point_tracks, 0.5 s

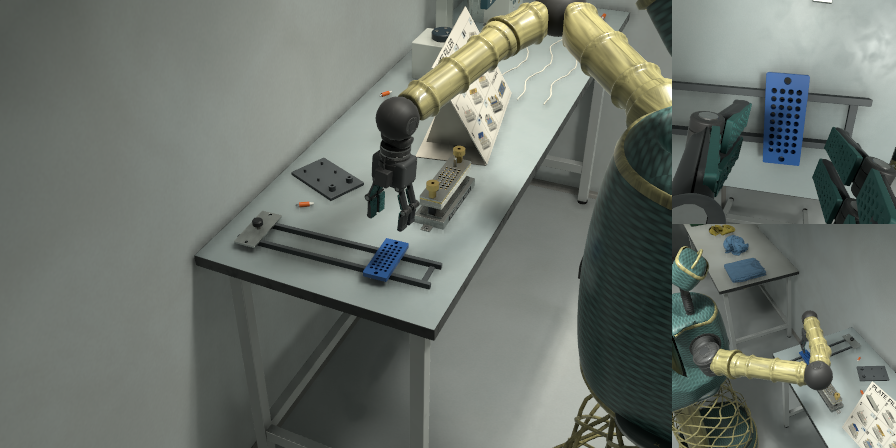R 118 -22 1749, -2 81 58, 79 37 -49, 66. Base. Camera 1140, -5 -81 -58
0: (393.3, 165.1, 1.679)
1: (373.8, 205.7, 1.770)
2: (406.7, 220.1, 1.728)
base: (0.000, 0.000, 0.000)

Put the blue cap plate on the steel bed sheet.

0: (385.6, 188.3, 1.692)
1: (368.2, 230.4, 1.778)
2: (404.9, 239.0, 1.745)
